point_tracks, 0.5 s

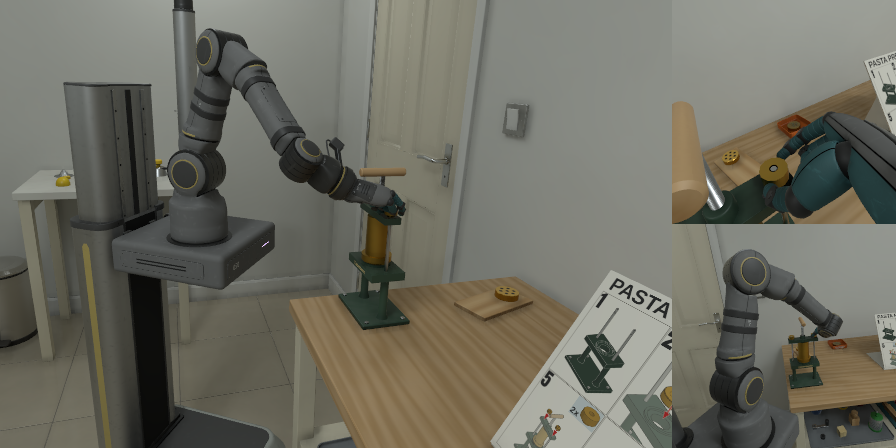R 108 -27 949, 42 41 81, 82 20 -53, 16, tips 9 21 102, 14 62 106, 5 37 53. Base. Camera 503, 5 -95 -30
0: (367.2, 180.6, 0.851)
1: (381.2, 207.6, 0.958)
2: (397.0, 211.0, 0.939)
3: (0.009, 0.021, 0.102)
4: (0.014, 0.062, 0.106)
5: (0.005, 0.037, 0.053)
base: (0.000, 0.000, 0.000)

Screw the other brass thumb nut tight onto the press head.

0: (365.7, 171.9, 0.840)
1: (378.3, 200.4, 0.949)
2: (397.5, 204.3, 0.926)
3: (0.013, 0.015, 0.103)
4: (0.013, 0.066, 0.106)
5: (0.005, 0.037, 0.058)
